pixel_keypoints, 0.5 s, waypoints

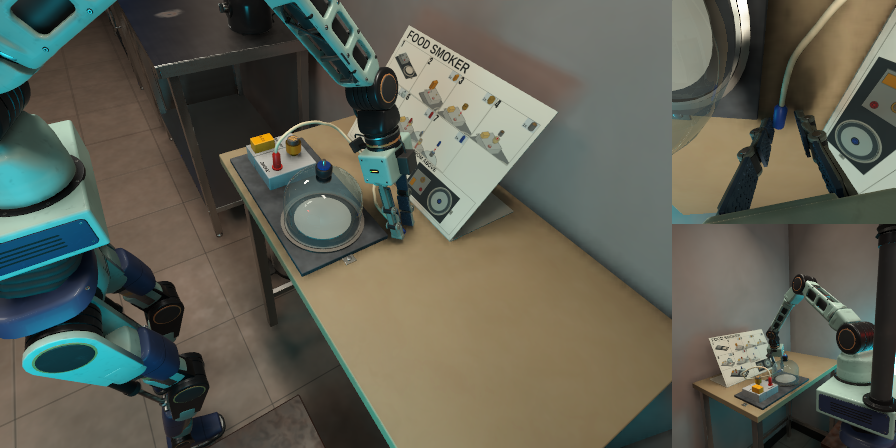R 137 -3 765, 28 79 55, 56 -60 57, 34. Base. Camera 586, 4 -67 -74

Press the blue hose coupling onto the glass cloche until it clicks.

R550415513556500514567479509 B500501500
